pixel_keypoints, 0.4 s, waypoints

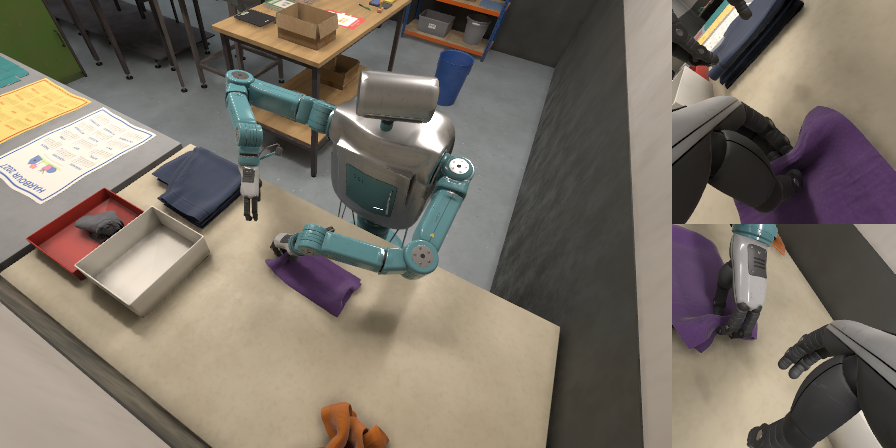R -254 -52 997, -7 64 76, -2 77 -64, 67, tips 15 6 124, 22 88 125, 4 88 126. L -153 104 1007, -7 61 79, 84 46 -29, 13, tips 16 -38 120, 21 -64 124, 4 -67 124. Base. Camera 1684, 7 -61 -79

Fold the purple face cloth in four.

R414432500422457503417491497t500500500i500499500m500500500 L451516501456551503451547499t501488497i500512497m500507499 B500500500
